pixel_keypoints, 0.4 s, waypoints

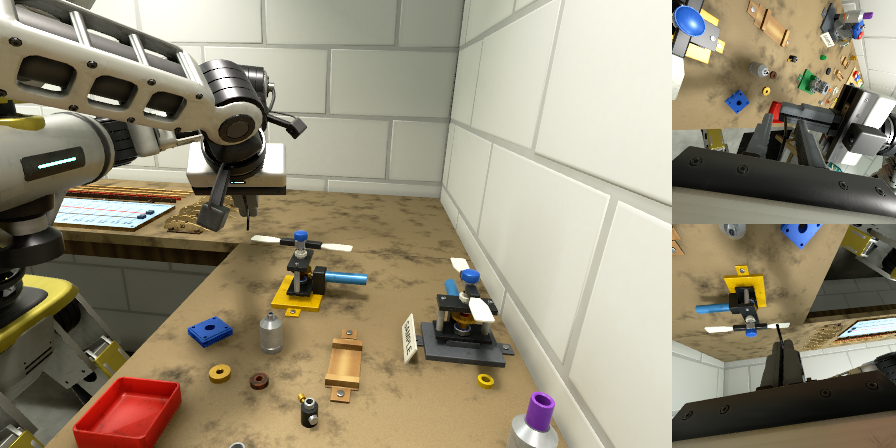R -126 -24 548, -10 43 90, -99 1 -12, 2. L -136 -51 564, 7 90 -43, 10 -43 -90, 30. Base. Camera 1210, 3 -94 -33

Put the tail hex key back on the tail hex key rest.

R402400501419473500407473501 L414312555411387568412413563
